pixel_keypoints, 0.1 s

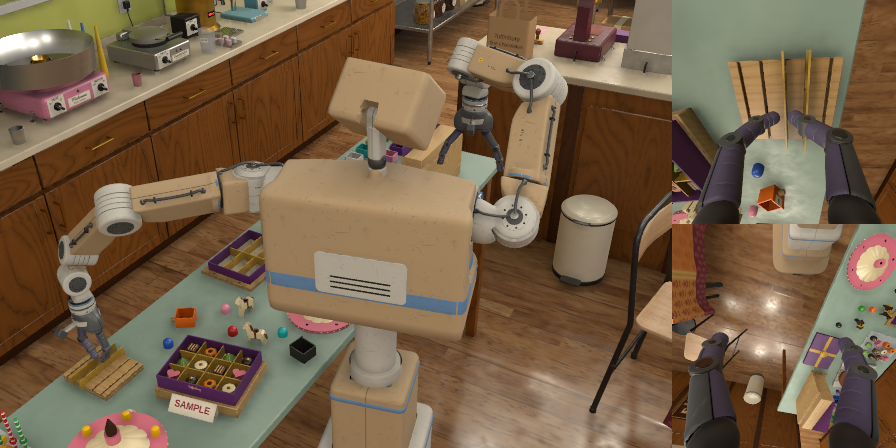R 334 -153 1823, 3 85 53, -95 -14 27, 126, tips 0 -74 146, 0 74 147. L -590 327 1818, 7 86 51, -85 -21 48, 9, tips 0 13 146, 0 -13 146. Base. Camera 1298, -3 -84 -54

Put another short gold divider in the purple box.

R636341500662412500603402500 L252641502261695501267699503i500501500 B500500500
